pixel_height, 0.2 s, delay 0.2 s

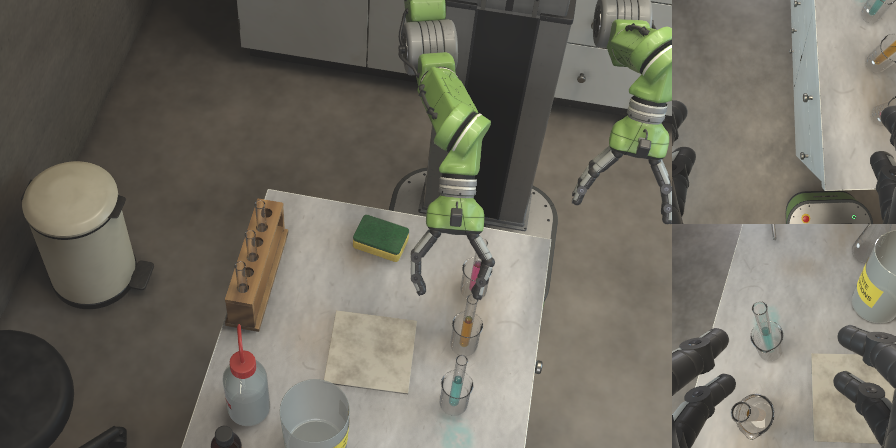R 186 1449 949, -7 68 -73, -99 1 10, 74, tips 18 -45 147, 18 45 147, -18 45 147, -18 -45 147. L 480 1407 1088, -14 85 -50, -96 0 26, 126, tips 18 74 147, 18 -74 147, -18 -74 147, -18 74 147. Camera 1673, 0 80 60, 100 0 0

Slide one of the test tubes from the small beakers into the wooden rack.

R461340213491497502501t500500500i500500500m500500500r500500500 L621202266
